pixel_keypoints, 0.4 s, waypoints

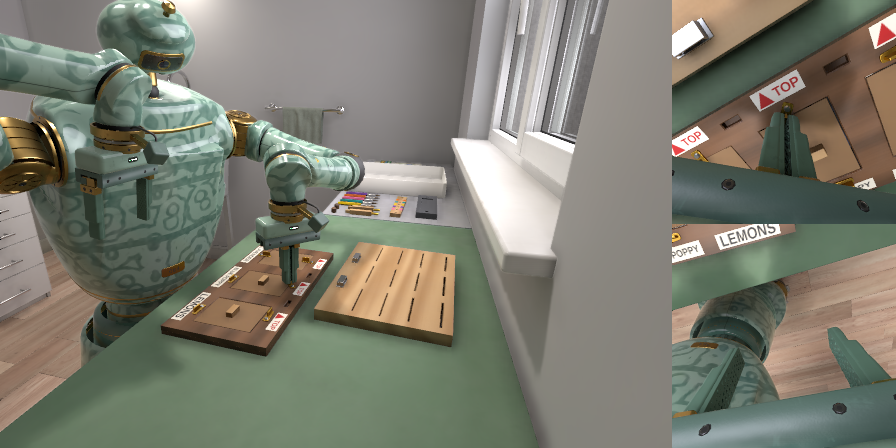R -344 -5 605, -17 91 37, -27 32 -91, 84. L -90 100 728, -2 94 33, -85 15 -50, 2. Base. Camera 377, 2 -94 -34

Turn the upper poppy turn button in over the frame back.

R285385499311481499260511499 L449496494447588491452582496 B500500500
